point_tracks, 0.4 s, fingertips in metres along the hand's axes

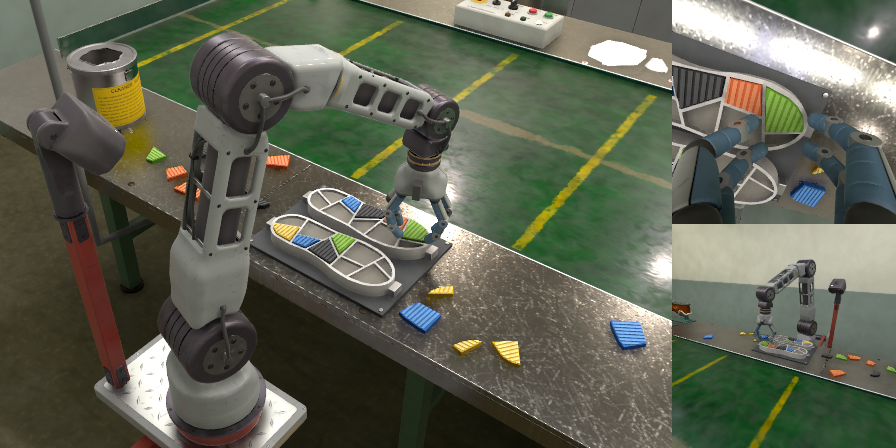R 152 9 1306, -2 79 62, 96 19 -21, 54, tips 18 -35 146, 18 34 147, -18 27 145, -18 -28 145. Camera 879, 2 -78 -62
0: (420.8, 175.6, 1.232)
1: (396.0, 224.1, 1.314)
2: (433.9, 231.4, 1.298)
3 thumb: (0.018, -0.035, 0.146)
4 index: (0.018, 0.034, 0.147)
5 middle: (-0.018, 0.027, 0.145)
6 ring: (-0.018, -0.028, 0.145)

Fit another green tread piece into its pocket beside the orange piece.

0: (420.9, 174.2, 1.230)
1: (397.0, 223.0, 1.311)
2: (433.0, 229.9, 1.297)
3 thumb: (0.018, -0.032, 0.146)
4 index: (0.018, 0.032, 0.147)
5 middle: (-0.018, 0.031, 0.146)
6 ring: (-0.018, -0.031, 0.146)
